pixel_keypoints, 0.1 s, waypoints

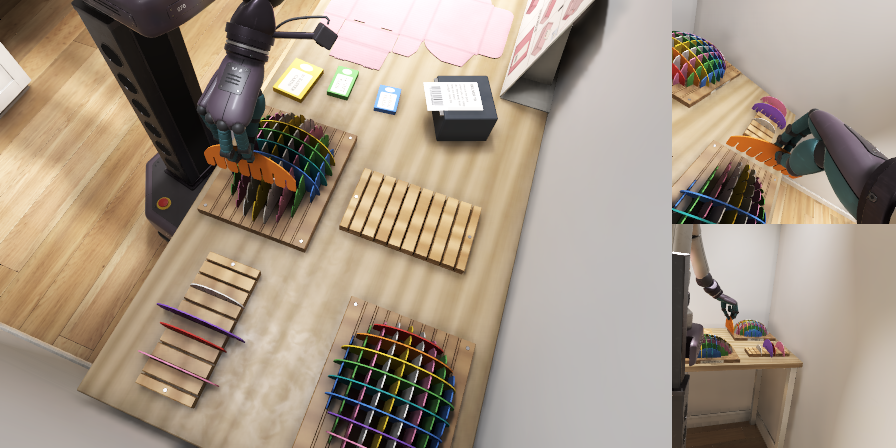R -137 -111 662, -8 57 82, -34 76 -56, 0, tips 15 40 124, 24 52 125, 6 53 125, -10 42 56, -22 42 51. Base. Camera 754, 3 -44 -90

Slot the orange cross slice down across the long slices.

R424240560430335549425346549t502513494i498493497m500495498r500500500l500500500 B500500500
